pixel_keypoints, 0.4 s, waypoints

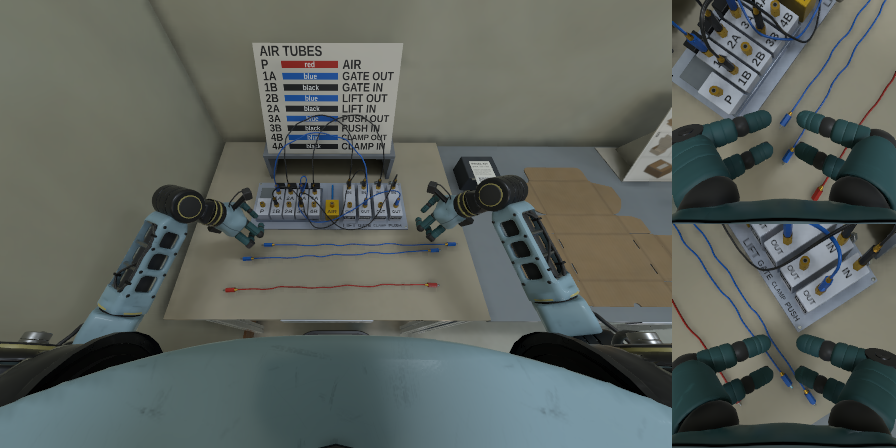R 245 -10 645, -36 24 90, 54 -73 41, 21, tips 19 -19 109, 19 19 109, -19 18 109, -19 -19 109. L -222 6 638, 37 21 90, 57 72 -40, 21, tips 19 18 109, 19 -19 109, -19 -19 109, -19 19 109. Base. Head 0 60. Camera 681, 0 -50 -87

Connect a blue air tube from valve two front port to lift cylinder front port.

R618484535594527518594504529i500500500m500501500r500500500 L390499526414537514414518518t500500500i500499500m500500500r500500500 E499500
